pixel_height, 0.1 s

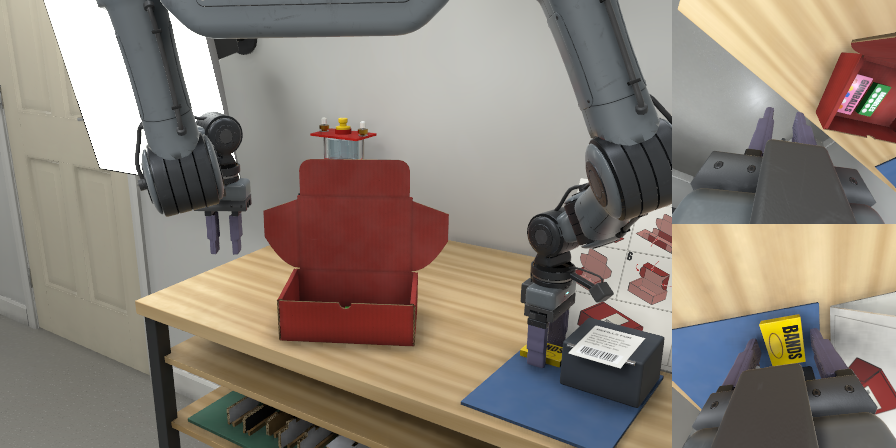R 342 568 1077, 0 100 0, 63 0 78, 72. L -211 427 1232, 0 100 0, 100 0 -9, 30. Base. Camera 588, -1 30 95, 100 2 0

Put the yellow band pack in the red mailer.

R546348020500500500475 L225245162 B500500500
